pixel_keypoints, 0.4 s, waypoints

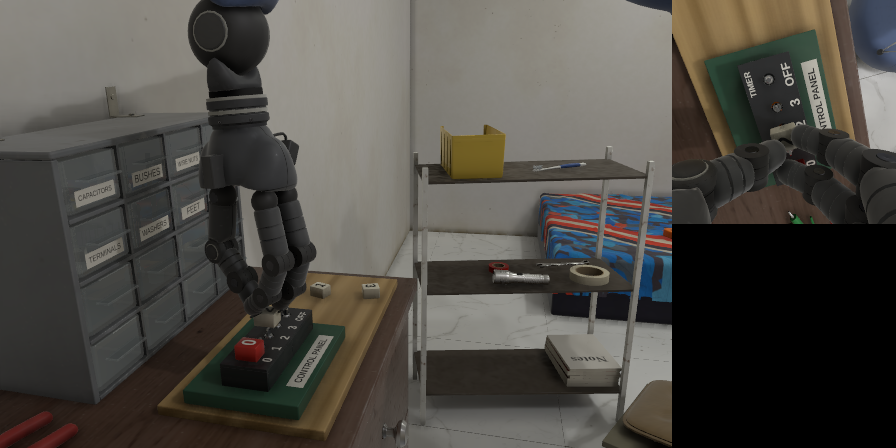R -81 74 594, 8 97 22, 81 6 -58, 0, tips 0 -10 176, 15 15 179, -15 5 175. Base. Camera 343, -4 -96 -28

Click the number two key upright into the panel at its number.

R411448508417612505430615505t500508496i500490496m500499500 B500500500
